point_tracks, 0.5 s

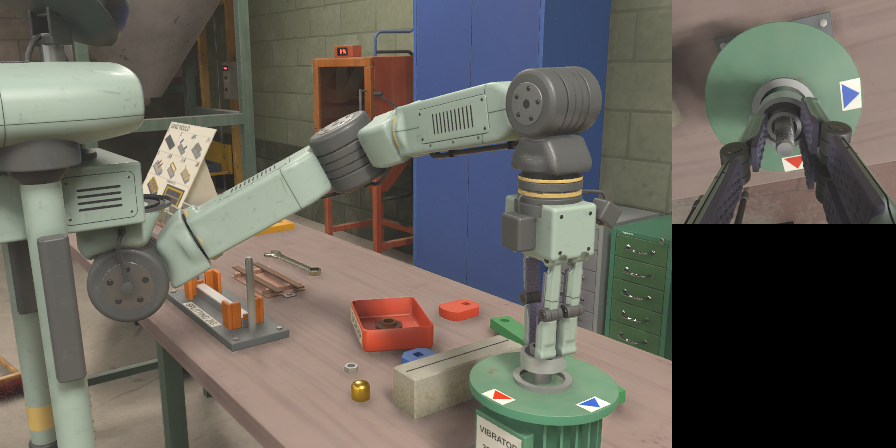R 224 118 740, 3 97 22, 34 20 -92, 25. Base. Camera 469, -2 -97 -23
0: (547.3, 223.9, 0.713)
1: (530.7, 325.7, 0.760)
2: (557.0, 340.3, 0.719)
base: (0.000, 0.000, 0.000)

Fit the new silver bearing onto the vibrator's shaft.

0: (548.5, 249.0, 0.718)
1: (537.6, 352.5, 0.755)
2: (549.0, 359.6, 0.736)
